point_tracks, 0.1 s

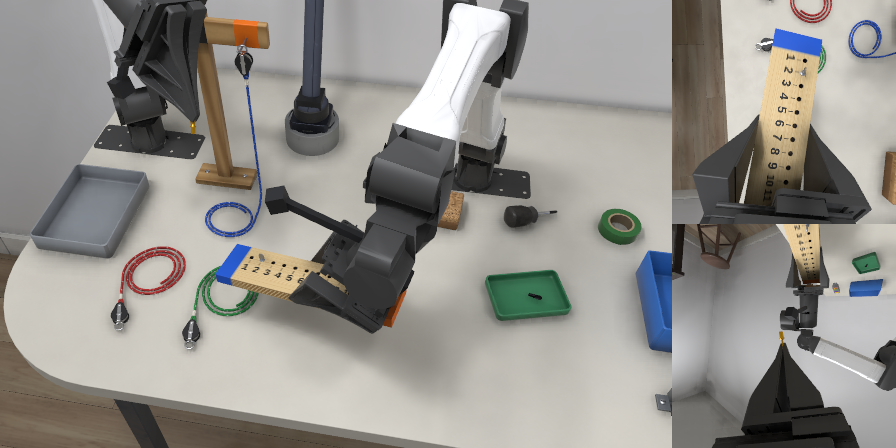R -163 -126 701, 63 76 -14, 58 -34 74, 1. L -37 70 796, -43 52 74, 38 -64 67, 60. Camera 767, 0 -67 -74
0: (126.3, 32.8, 0.718)
1: (182.2, 112.1, 0.693)
2: (196.1, 108.2, 0.709)
10: (347.7, 229.7, 0.708)
11: (318.0, 256.7, 0.823)
12: (292.1, 300.5, 0.770)

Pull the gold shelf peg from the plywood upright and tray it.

0: (119.2, 33.9, 0.716)
1: (179.2, 112.0, 0.695)
2: (191.4, 109.1, 0.712)
10: (382.4, 245.8, 0.712)
11: (346.7, 272.7, 0.824)
12: (326.3, 312.0, 0.778)
